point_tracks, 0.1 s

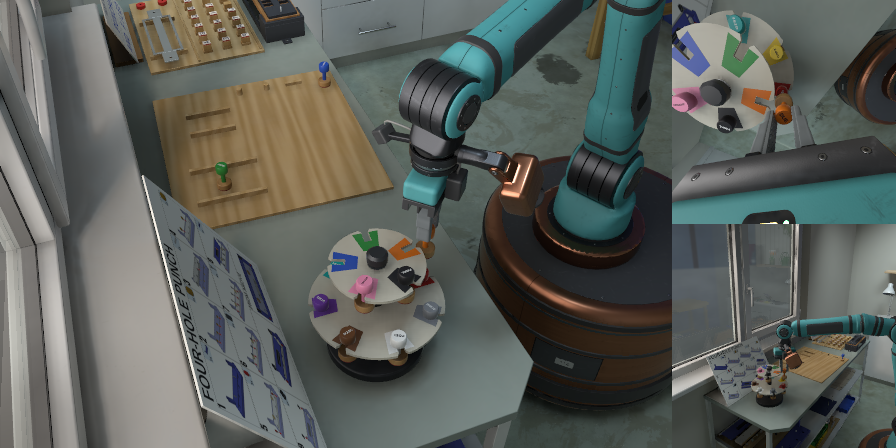R 135 3 1050, 2 71 70, 43 -64 64, 22. Camera 956, -2 -71 -70
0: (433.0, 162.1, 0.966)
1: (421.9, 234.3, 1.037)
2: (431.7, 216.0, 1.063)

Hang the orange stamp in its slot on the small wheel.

0: (431.7, 162.9, 0.965)
1: (423.2, 230.2, 1.043)
2: (427.9, 221.5, 1.056)
